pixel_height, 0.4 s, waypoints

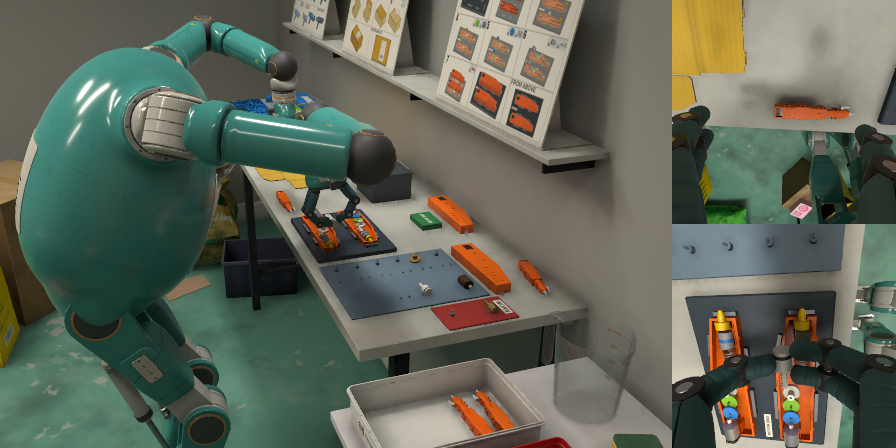R -15 600 1401, 13 99 -1, -94 12 -31, 10, tips 0 -15 129, 12 12 130, -12 12 130. L -137 555 1726, -1 100 0, 30 0 -95, 126, tips 0 75 145, 12 -74 147, -12 -74 147. Base. Camera 661, -1 39 92, 100 2 0

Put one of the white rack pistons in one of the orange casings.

R321226035498501500490t500503499i500498499m500498499 L285157106500500500500
